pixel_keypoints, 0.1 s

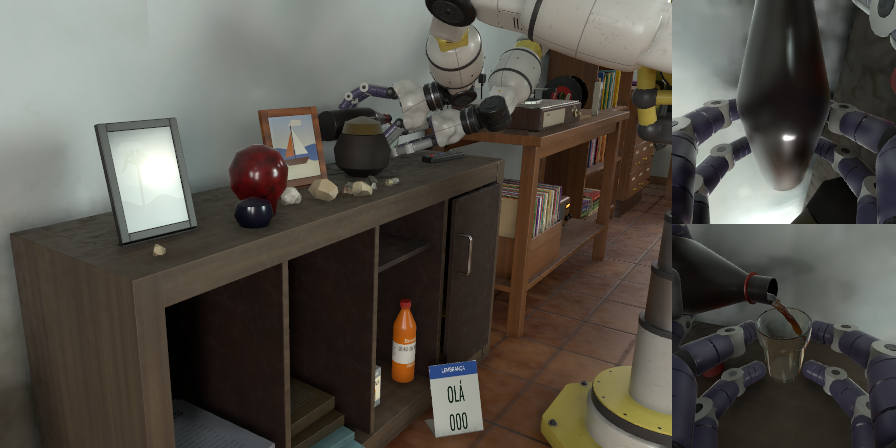R 195 -275 2011, -88 20 42, 37 -26 89, 59, tips 30 -42 235, 29 43 234, -29 38 234, -29 -38 234. L 54 -311 1866, -92 26 31, 27 96 1, 72, tips 30 48 234, 29 -49 234, -29 -53 234, -29 52 234. Camera 1057, 1 -96 -27

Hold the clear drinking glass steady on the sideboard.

R591362500555378503559373497t500505499i500493499m500498500r500502500 L553329500519366500513330500t500474493i500538489m500538490r500460489
